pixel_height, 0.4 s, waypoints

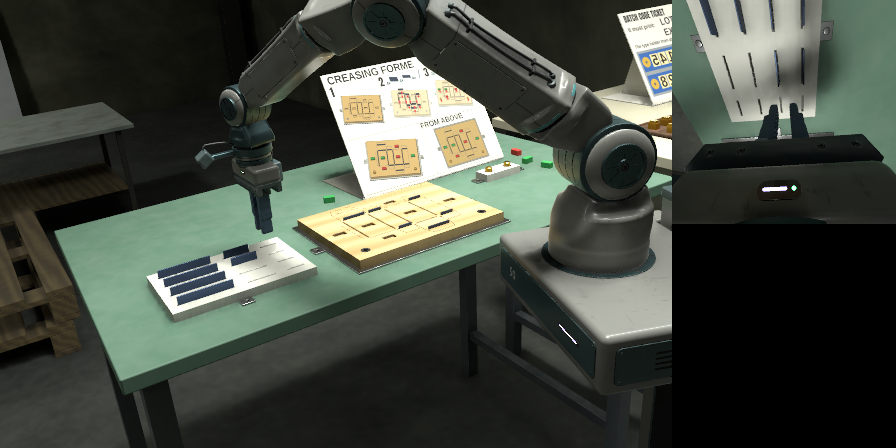R -176 443 1104, 0 100 0, -49 0 87, 16. Base. Camera 517, -4 38 92, 100 10 0

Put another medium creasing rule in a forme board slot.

R241247045500501499500 B500500500
